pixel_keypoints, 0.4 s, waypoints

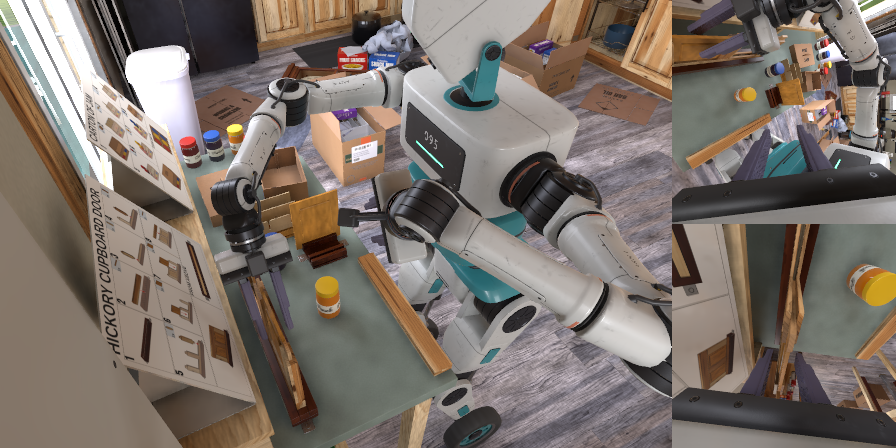R -114 194 858, 25 93 26, 91 -32 27, 40. L 70 -4 797, -15 5 99, -20 -98 1, 48. Base. Camera 1705, -4 -72 -69

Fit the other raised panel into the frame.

R418502462424602464454581472 L557489500 B500500500
